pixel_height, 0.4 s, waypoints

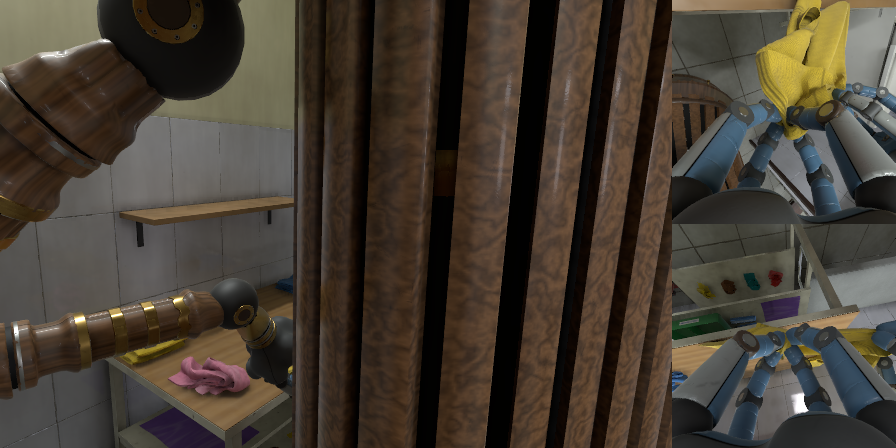R 52 470 859, -52 83 21, -85 -51 -11, 2, tips 0 -9 179, 15 0 180, 0 12 179, -15 0 179. L -56 461 755, 37 77 52, -14 -50 85, 4, tips 0 13 177, 13 1 177, -1 -10 179, -15 2 179. Base. Camera 592, 0 17 98, 100 -3 0

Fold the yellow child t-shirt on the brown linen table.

R351357125498499500498t500526482i464500474m500466474r535499475 L301377134499500500496t500479486i469500476m501535472r533498475 B493514500
